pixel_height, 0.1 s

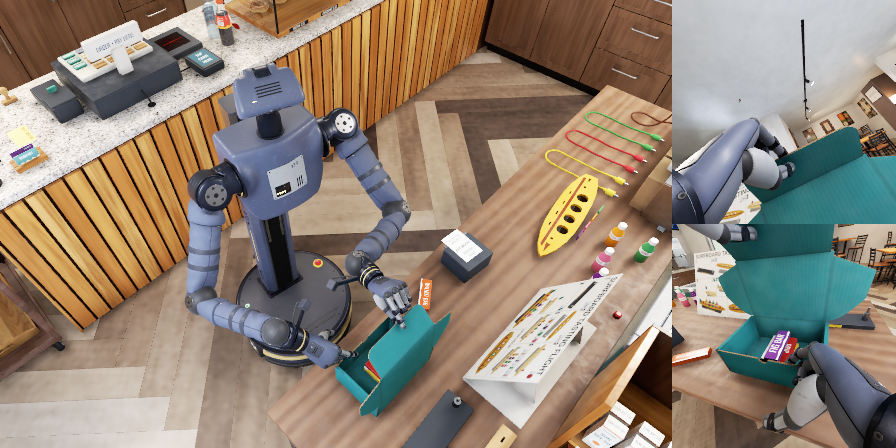R -5 1270 574, 47 75 47, 71 -1 -70, 55, tips 15 -1 124, 15 94 125, 7 44 74, -10 40 66, -22 39 59. L 141 1069 534, 45 38 -81, -28 92 28, 0, tips 16 -38 124, 17 -51 125, 6 -45 63, -10 -42 56, -22 -42 51. Base. Camera 1349, -1 78 62, 100 2 0

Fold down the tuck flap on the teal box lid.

R342343077501500500501t500500500i500500500m499500499r500500500l500500500 L398326255488499487500t501487495i502514494m500500500r500501501l500500500 B500500500
